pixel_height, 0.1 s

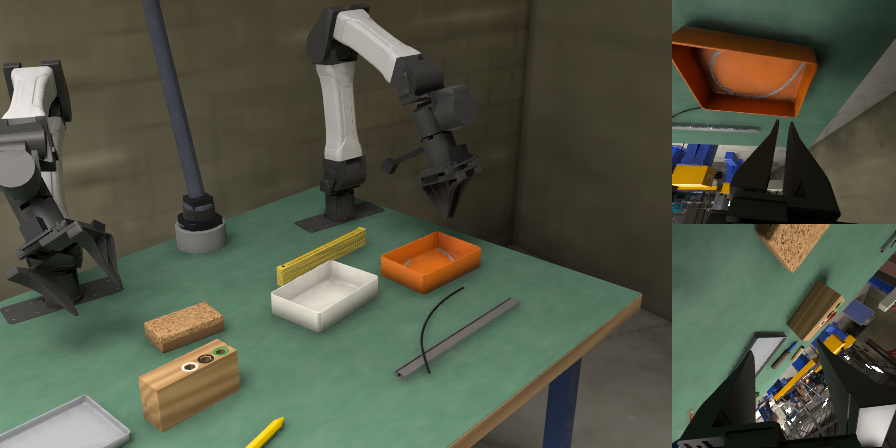R -360 534 995, 51 70 -51, 85 -50 16, 75. L 192 548 1315, 34 90 -27, 75 -9 65, 13. Camera 649, -1 40 92, 100 2 0

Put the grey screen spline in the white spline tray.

L447219087502499499500
